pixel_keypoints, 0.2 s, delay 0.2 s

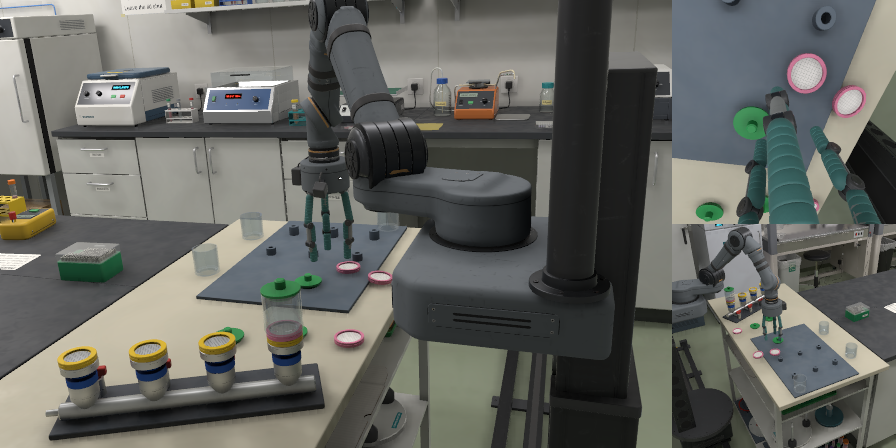R -14 57 1399, 5 95 31, 80 -22 56, 66. Base. Camera 564, -6 -95 -31

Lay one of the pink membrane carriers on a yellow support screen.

R508463537494547537524533536 B500500500
